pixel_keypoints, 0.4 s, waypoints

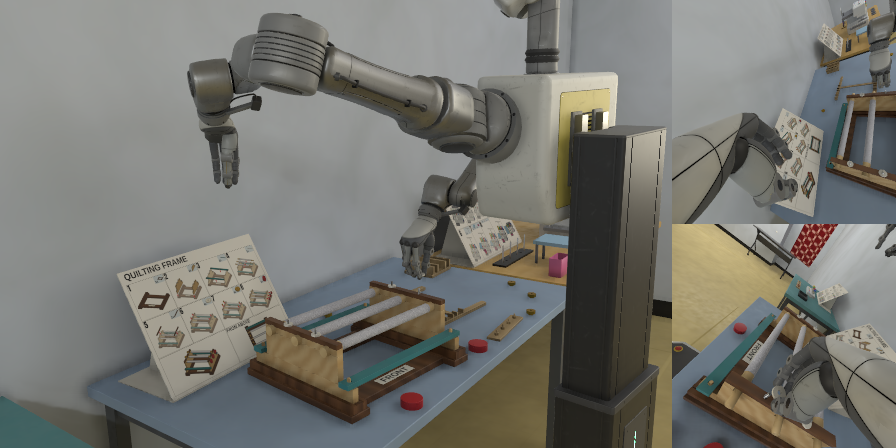R 224 128 1756, 4 97 22, -72 18 -67, 13, tips 16 34 135, 27 64 136, 6 62 135, -11 46 60. L -225 -95 1390, 3 97 22, 9 22 -97, 28, tips 15 -28 134, 25 -73 135, 7 -73 135, -11 -73 131. Base. Camera 739, -3 -97 -22

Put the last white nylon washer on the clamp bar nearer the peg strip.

R579519501581583498576585503t501513496i498491497m500496498r500500500 L390347500393435500394430500t500501501i500500500m500500500r500500500 B500501500
